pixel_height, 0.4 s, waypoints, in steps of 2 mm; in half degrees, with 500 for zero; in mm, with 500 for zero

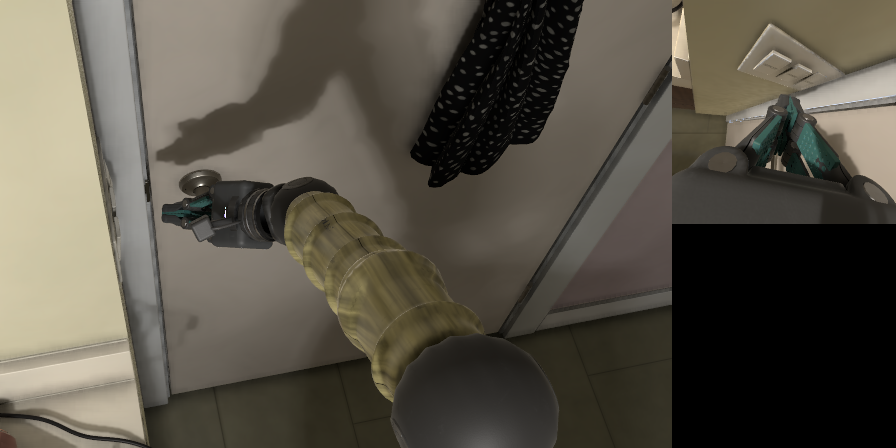R -74 1144 653, -65 67 35, 0 -46 89, 0. Camera 2240, 9 87 49, 99 -11 0

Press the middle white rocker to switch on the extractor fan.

R148196538512492514500
